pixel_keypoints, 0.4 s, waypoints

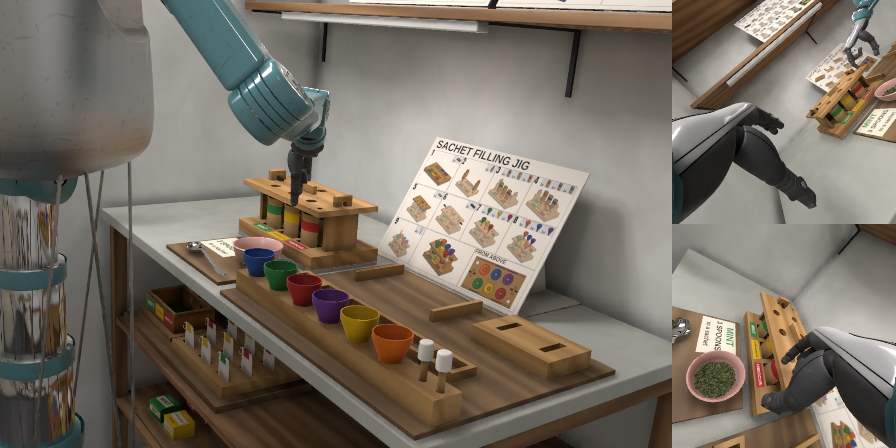R -77 -61 1468, -12 94 33, 8 -32 94, 36, tips 15 11 124, 15 82 126, 7 43 74. L -490 -219 1692, 44 82 36, -86 50 -10, 96, tips 15 12 123, 21 -106 124, 4 -106 125. Base. Camera 495, 7 -96 -26

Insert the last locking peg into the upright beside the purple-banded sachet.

R468421433469521434460508431t500500500i500500500m500500499 L259287500265375500310339500 B500500500
